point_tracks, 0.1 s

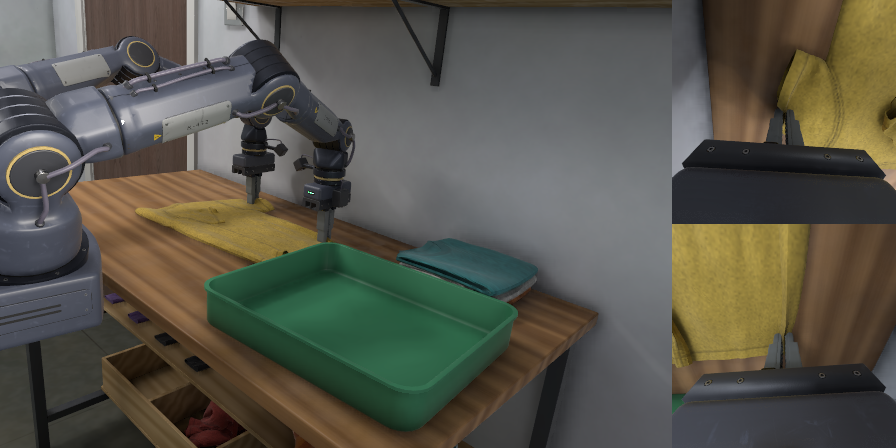R -26 27 1165, -8 95 30, 60 -19 78, 4. L -220 -67 1405, -8 95 30, -60 19 -78, 4. Base. Camera 392, 8 -95 -30
0: (327.4, 181.9, 1.129)
1: (319.8, 236.2, 1.156)
2: (326.6, 234.0, 1.174)
10: (253.3, 152.9, 1.370)
11: (248.6, 198.6, 1.396)
12: (255.2, 197.1, 1.415)
base: (0.000, 0.000, 0.000)

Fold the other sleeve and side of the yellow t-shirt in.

0: (326.5, 183.8, 1.128)
1: (319.0, 238.1, 1.155)
2: (325.3, 236.0, 1.172)
10: (252.7, 154.5, 1.369)
11: (247.8, 200.1, 1.395)
12: (254.4, 198.7, 1.414)
